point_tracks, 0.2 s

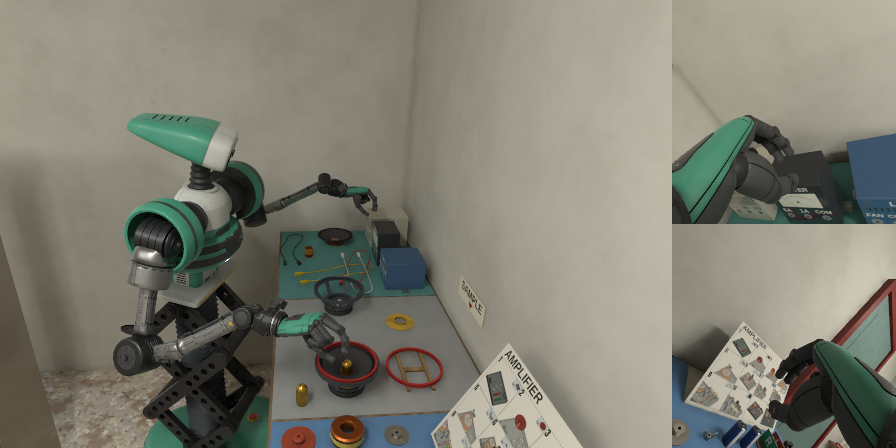R 3 284 1008, 67 73 -8, 66 -65 -38, 29, tips 15 25 124, 23 68 125, 6 69 126, -10 40 66, -21 39 59. L 136 -54 1798, 47 81 36, -78 57 -25, 21, tips 15 -29 125, 24 -64 125, 6 -64 126, -10 -40 66, -22 -40 59. Base. Camera 886, 2 -92 -38
0: (300.3, 310.1, 1.018)
1: (329.0, 356.3, 1.018)
2: (343.5, 344.5, 0.999)
3: (0.015, 0.025, 0.124)
4: (0.023, 0.068, 0.125)
5: (0.006, 0.069, 0.126)
6: (-0.010, 0.040, 0.066)
7: (-0.021, 0.039, 0.059)
10: (355.5, 184.2, 1.756)
11: (365.3, 212.4, 1.793)
12: (373.2, 206.6, 1.803)
13: (0.015, -0.029, 0.125)
14: (0.024, -0.064, 0.125)
15: (0.006, -0.064, 0.126)
16: (-0.010, -0.040, 0.066)
17: (-0.022, -0.040, 0.059)
base: (0.000, 0.000, 0.000)

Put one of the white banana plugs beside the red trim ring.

0: (300.4, 310.0, 1.019)
1: (329.0, 356.3, 1.018)
2: (343.6, 344.4, 0.999)
4: (0.023, 0.069, 0.125)
7: (-0.021, 0.039, 0.060)
10: (354.3, 187.6, 1.812)
11: (360.2, 215.8, 1.851)
12: (368.7, 211.4, 1.860)
17: (-0.021, -0.040, 0.058)
